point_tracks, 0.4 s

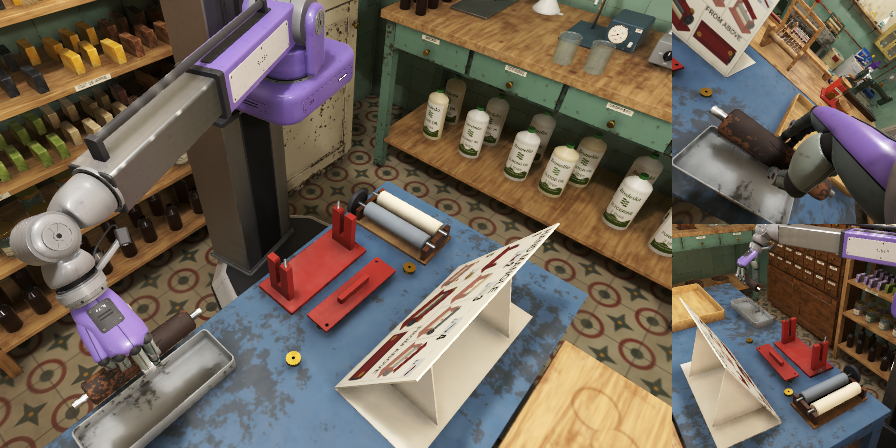R -306 204 720, -6 66 75, 73 54 -41, 34, tips 14 22 122, 23 70 123, 6 71 123, -8 29 64, -17 31 56. Base. Camera 852, 2 -69 -72
0: (118.5, 313.5, 0.630)
1: (131.4, 341.3, 0.731)
2: (150.4, 363.5, 0.709)
3: (0.014, 0.022, 0.122)
4: (0.023, 0.070, 0.123)
5: (0.006, 0.071, 0.123)
6: (-0.008, 0.029, 0.064)
7: (-0.017, 0.031, 0.056)
base: (0.000, 0.000, 0.000)

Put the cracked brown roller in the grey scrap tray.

0: (123.8, 336.6, 0.670)
1: (137.9, 362.7, 0.768)
2: (150.9, 378.3, 0.753)
3: (0.018, 0.054, 0.109)
4: (0.021, 0.052, 0.118)
5: (0.005, 0.055, 0.117)
6: (-0.008, 0.029, 0.063)
7: (-0.017, 0.031, 0.058)
